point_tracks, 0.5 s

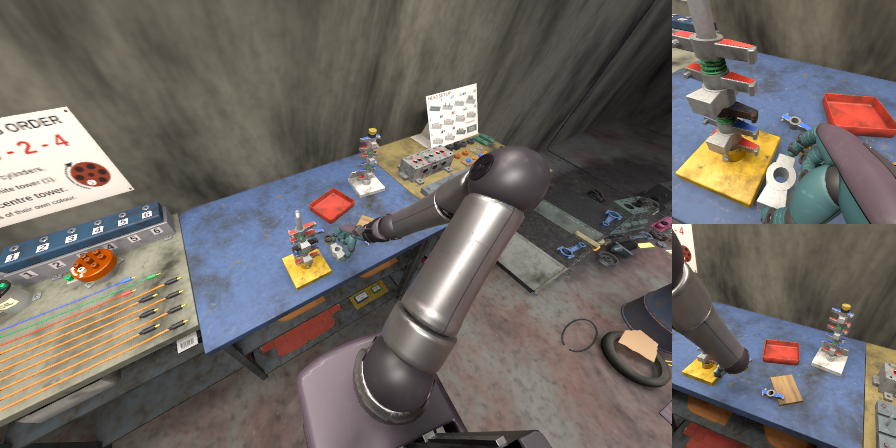R 9 93 840, -43 77 47, -51 -64 57, 39, tips 15 11 125, 15 84 125, 7 45 63, -10 43 56, -22 42 51. Base. Head -19 48. Camera 1638, 0 -66 -75
0: (353.4, 223.3, 0.783)
1: (341.8, 255.4, 0.823)
2: (333.2, 243.8, 0.856)
3: (0.015, 0.011, 0.125)
4: (0.015, 0.084, 0.125)
5: (0.007, 0.045, 0.063)
6: (-0.010, 0.043, 0.056)
7: (-0.022, 0.042, 0.051)
base: (0.000, 0.000, 0.000)
head: (-0.340, 0.843)

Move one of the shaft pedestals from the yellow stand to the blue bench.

0: (352.3, 238.0, 0.836)
1: (340.3, 265.7, 0.882)
2: (334.5, 257.2, 0.906)
3: (0.016, 0.036, 0.121)
4: (0.017, 0.059, 0.122)
5: (0.007, 0.044, 0.063)
7: (-0.021, 0.041, 0.051)
head: (-0.338, 0.843)
